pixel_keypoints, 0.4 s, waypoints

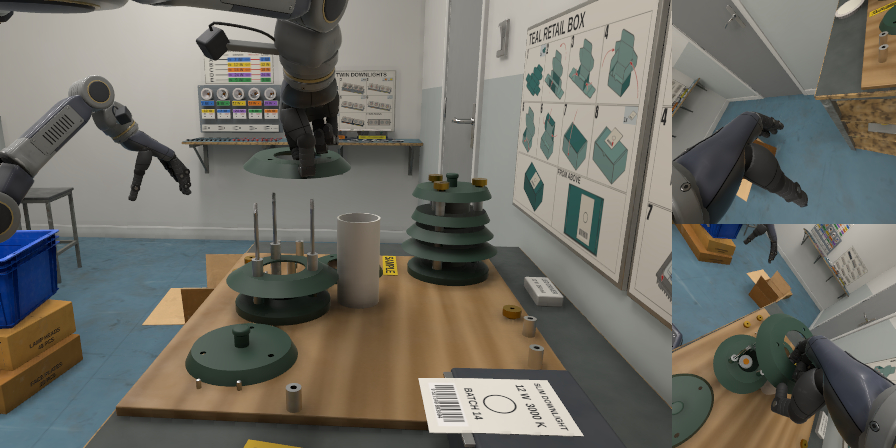R -41 -61 662, 11 96 27, -18 -25 95, 11, tips 17 28 106, 18 64 108, 6 43 72, -10 41 64, -21 39 58. L -383 -69 1097, 0 97 25, -79 15 -60, 96, tips 15 12 123, 21 -106 124, 4 -106 125, -13 -107 122, -28 -104 102. Base. Camera 321, 0 -97 -25

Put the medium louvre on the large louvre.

R441339519454477523452471516t500500500i500498499m500500500r500500499l500500501 L320369500 B500500500
